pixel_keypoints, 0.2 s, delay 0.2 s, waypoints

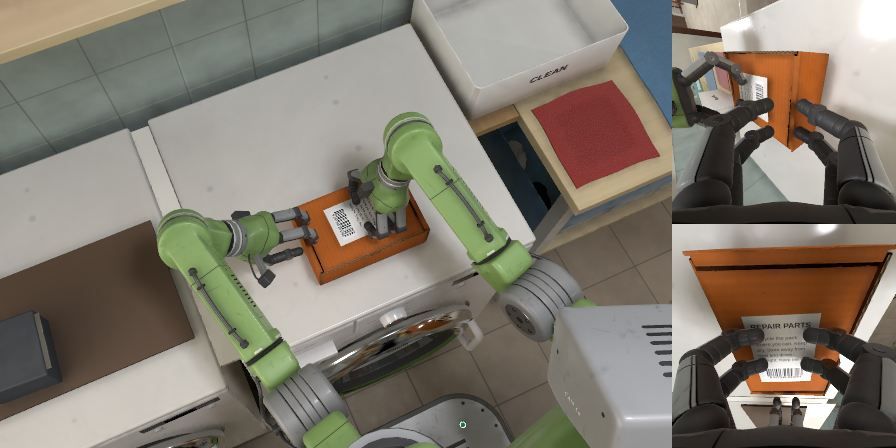R 62 -21 1306, -22 41 89, 40 87 -30, 38, tips 19 -27 131, 18 27 130, -18 26 130, -18 -26 130. L -63 22 1264, 66 0 75, -64 52 56, 24, tips 18 21 146, 18 -19 146, -18 -19 146, -18 20 146. Base. Camera 1274, 0 -37 -93

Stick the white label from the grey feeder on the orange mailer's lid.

R546443502526461506541509503t500500501i500511505m500500500r500500500 L416522512460528509471514514t500496499i500503499m500503499r500497499 B500501500
